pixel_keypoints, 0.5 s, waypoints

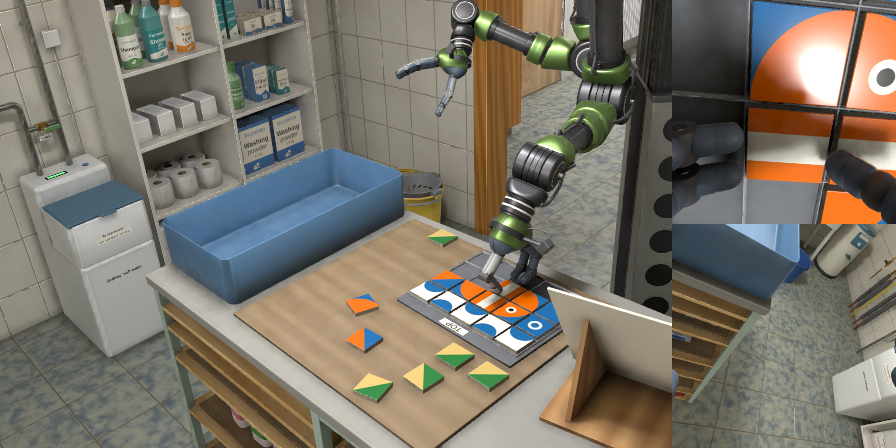R 220 -345 1885, -74 67 -2, -65 -72 24, 126, tips 0 -75 146, 12 74 147, -12 74 147. L 327 118 1366, 8 88 47, -79 35 -51, 44, tips 0 31 130, 12 -30 131, -12 -30 132. Base. Camera 815, -10 -87 -48

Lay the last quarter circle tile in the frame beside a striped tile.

R616256500t500500500i500500500m500500500 L631488488609577499651568480t500509509i500491508m500491508 B500500500
